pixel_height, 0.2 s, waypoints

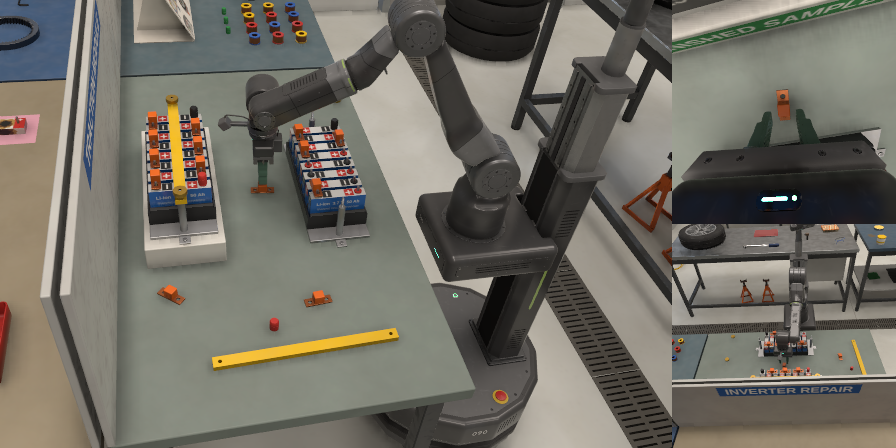R -96 1021 1249, 0 100 0, -12 0 99, 34. Base. Camera 1067, 6 68 73, 100 -8 0

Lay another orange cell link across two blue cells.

R261174041499499500500 B500500500
